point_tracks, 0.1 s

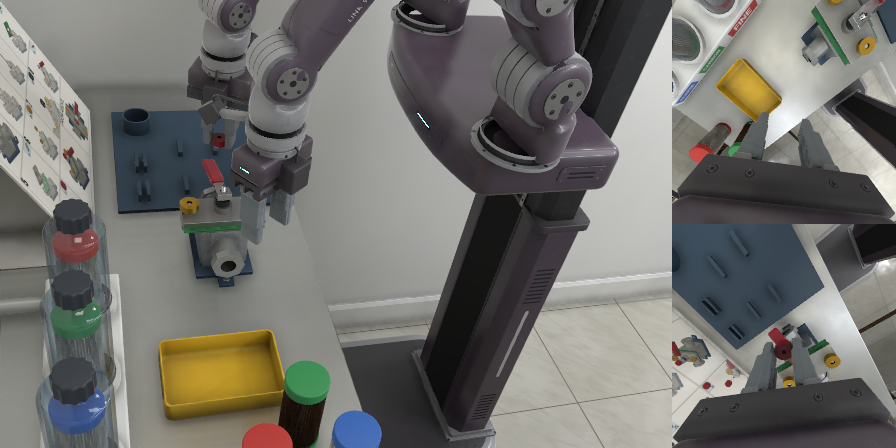R -185 -140 1180, -15 74 65, 97 23 -4, 25. L -89 -3 948, -14 75 65, 61 -45 65, 43. Base. Camera 1698, 14 -75 -65
0: (222.5, 68.7, 1.102)
1: (205.1, 131.7, 1.181)
2: (232.1, 138.1, 1.179)
10: (272.9, 144.1, 0.870)
11: (281.4, 210.1, 0.968)
12: (248.3, 232.2, 0.927)
base: (0.000, 0.000, 0.000)

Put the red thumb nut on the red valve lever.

0: (224.2, 77.0, 1.050)
1: (213.9, 145.7, 1.126)
2: (227.5, 146.8, 1.129)
10: (272.5, 148.7, 0.875)
11: (279.8, 213.4, 0.974)
12: (247.9, 236.1, 0.932)
